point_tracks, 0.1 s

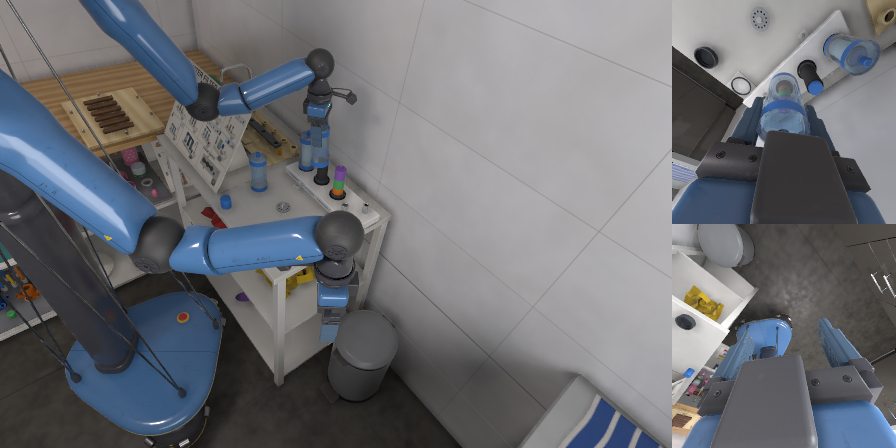R -18 170 758, -11 69 72, 4 73 -69, 94. L -48 -263 1177, -3 68 73, 24 -71 67, 57. Base. Camera 931, 11 -69 -72
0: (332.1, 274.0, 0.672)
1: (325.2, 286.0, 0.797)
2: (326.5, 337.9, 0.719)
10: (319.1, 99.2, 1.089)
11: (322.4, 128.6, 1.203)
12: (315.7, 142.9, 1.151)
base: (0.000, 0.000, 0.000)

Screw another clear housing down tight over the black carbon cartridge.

0: (332.1, 273.9, 0.672)
1: (325.3, 286.0, 0.798)
2: (326.5, 337.9, 0.719)
10: (324.1, 89.4, 1.109)
11: (323.7, 119.8, 1.219)
12: (323.3, 131.9, 1.175)
